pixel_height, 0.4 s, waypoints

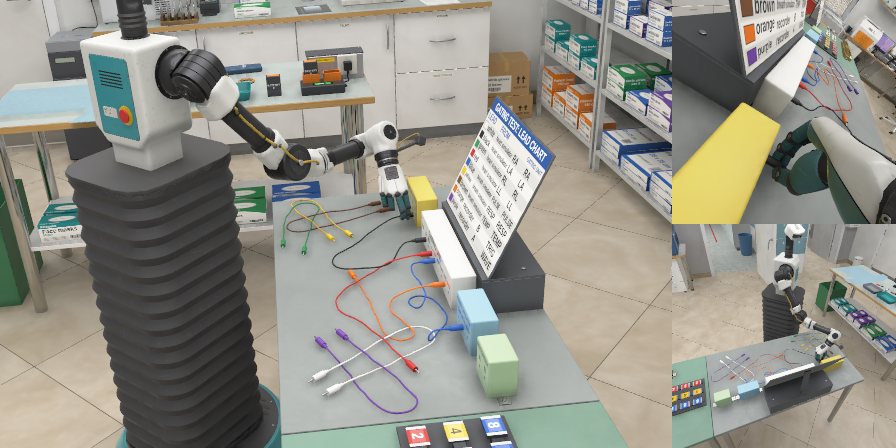R 130 931 1937, 12 99 1, 8 0 -100, 5, tips 15 36 125, 24 57 126, 10 55 125, -10 40 60, -21 40 54. Base. Camera 969, -3 44 90, 100 6 0

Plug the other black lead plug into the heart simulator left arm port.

R406211040500500500495t504533485i496482492m496485492r500501497l500501497 B500500500
